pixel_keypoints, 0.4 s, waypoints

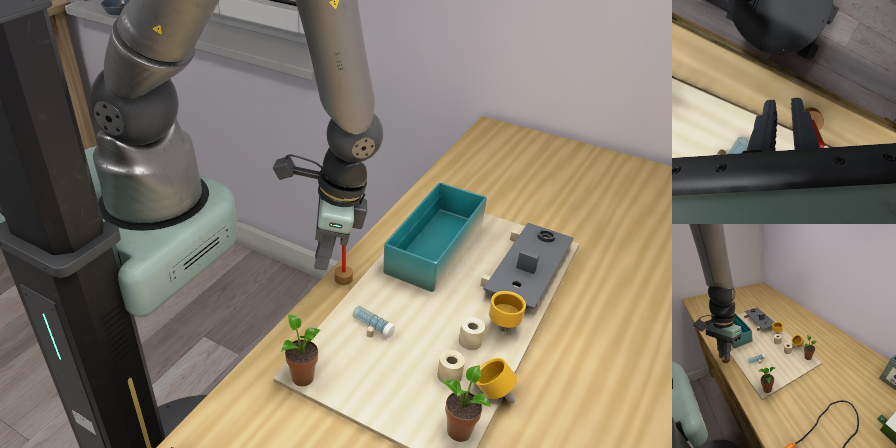R -21 52 1013, -21 78 59, 3 -59 80, 14. Camera 722, 0 -80 -60

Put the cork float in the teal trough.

R504419485491530481495500495
